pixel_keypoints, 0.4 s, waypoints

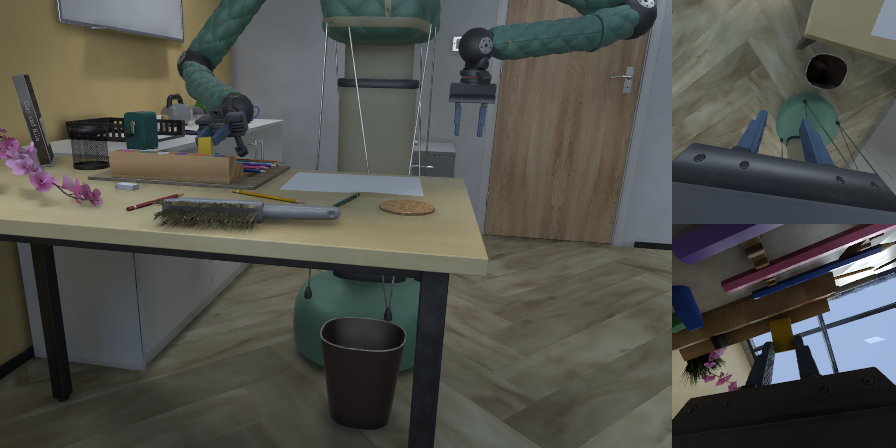R -284 -186 1117, -14 50 -85, 98 -4 -19, 28. L 342 -239 1300, -3 96 28, -98 -8 17, 46. Base. Camera 958, 2 -96 -27

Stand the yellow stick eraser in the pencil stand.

R390352499368379497376378502 L635289500617360500643362500 B500500500
